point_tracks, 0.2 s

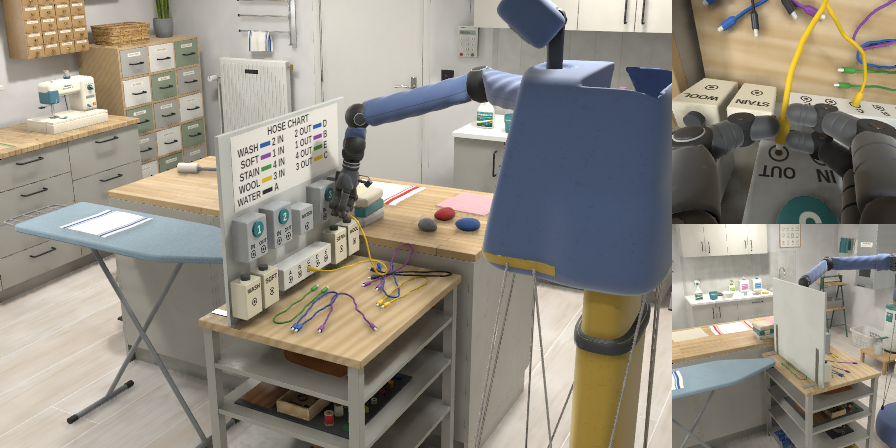R 25 -31 2924, -14 91 39, -45 29 -84, 5, tips 0 -16 159, 15 11 161, -15 13 161. Base. Camera 1134, -2 -95 -32
0: (347.2, 182.5, 2.877)
1: (343.7, 213.1, 2.935)
2: (340.5, 215.1, 2.914)
3: (0.000, -0.016, 0.159)
4: (0.015, 0.011, 0.161)
5: (-0.015, 0.013, 0.161)
base: (0.000, 0.000, 0.000)

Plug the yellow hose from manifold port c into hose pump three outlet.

0: (345.0, 182.2, 2.881)
1: (341.3, 213.0, 2.936)
2: (338.7, 214.6, 2.919)
3: (0.000, -0.008, 0.154)
4: (0.015, 0.003, 0.157)
5: (-0.015, 0.005, 0.157)
